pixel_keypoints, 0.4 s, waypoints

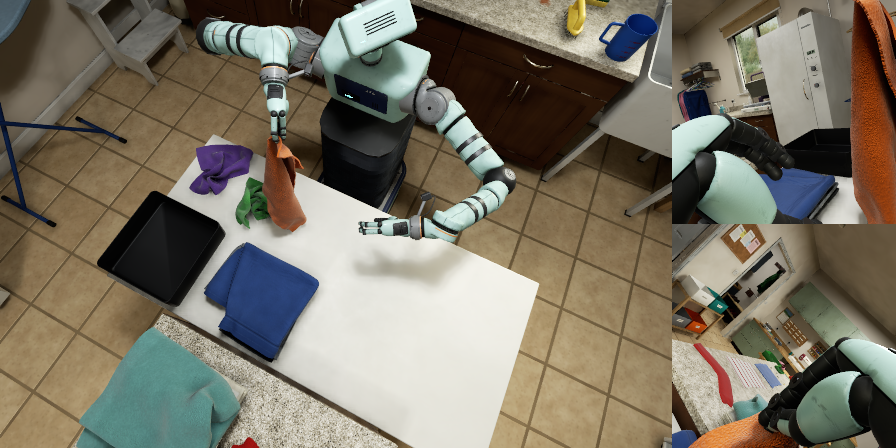R -126 -201 878, -2 80 60, 1 60 -80, 0, tips 10 37 104, 17 35 103, 2 44 107. L 94 -3 1050, -62 -12 78, 78 -24 58, 45, tips 13 -11 105, 18 -68 106, 3 -68 105. Base. Camera 2014, 1 -37 -93

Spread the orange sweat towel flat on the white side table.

R448292496445368496442373496t508535477i497482488m503482490 L566504498537485487524498492t500500500i500500500m500501501 B500500500
